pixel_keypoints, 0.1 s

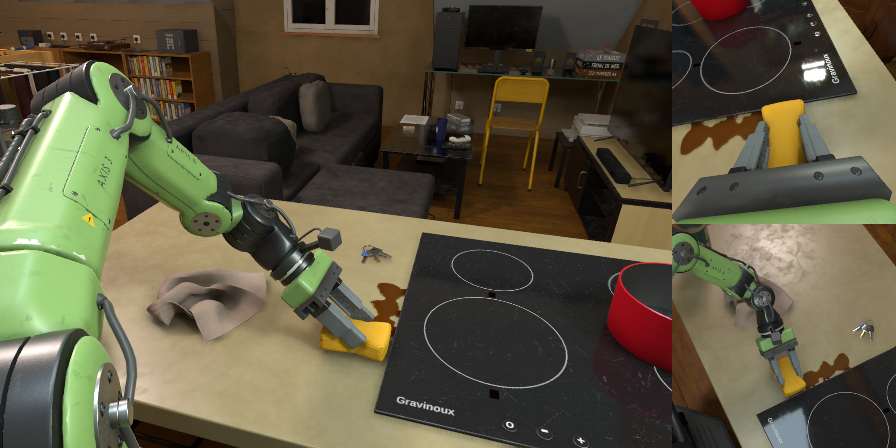R 34 155 698, 71 70 11, -28 42 -86, 42. Camera 478, 1 -90 -44

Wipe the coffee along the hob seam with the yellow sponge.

R473566524533629521524663528
